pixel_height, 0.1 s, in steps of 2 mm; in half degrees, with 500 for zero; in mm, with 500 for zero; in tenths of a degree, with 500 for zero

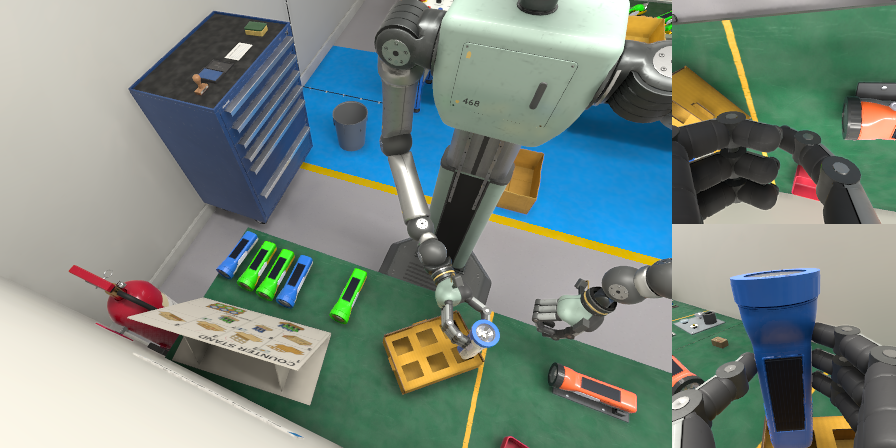R 265 882 231, 30 3 -95, -95 -1 -30, 39, tips 0 -29 144, 23 29 146, 0 28 146, -23 28 146. L 458 927 248, -30 94 -13, 82 19 -54, 0, tips 0 1 145, 23 -11 109, 0 -11 108, -23 -10 108. Base. Camera 1872, -7 84 54, 100 8 0

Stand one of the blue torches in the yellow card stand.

R471336488500502499486t500521493i500488497m500488497r500488497 L547331472500500500501t500500500i500500500r500500500 B500500500
